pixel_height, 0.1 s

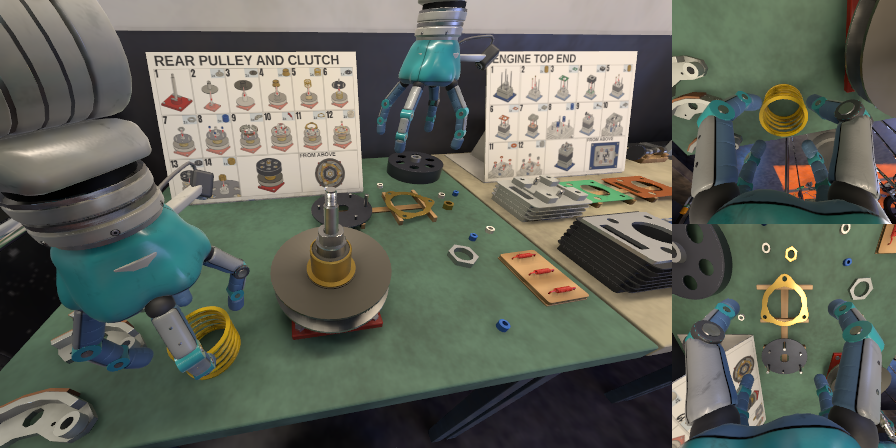R 138 117 399, 0 100 1, -59 0 -81, 118, tips 0 -66 123, 65 0 123, 0 65 123, -65 0 123. L -139 210 110, 1 100 -1, 77 0 64, 67, tips 0 40 123, 40 0 123, 0 -40 123, -40 0 123. Base. Head -9 38. Camera 271, 0 62 79, 100 0 0

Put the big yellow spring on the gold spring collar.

R415134154500500500499t500500500i500500500m500500500r500500500 L197329047500499500501t500500500i500500500m500499500r500500500 B500500500
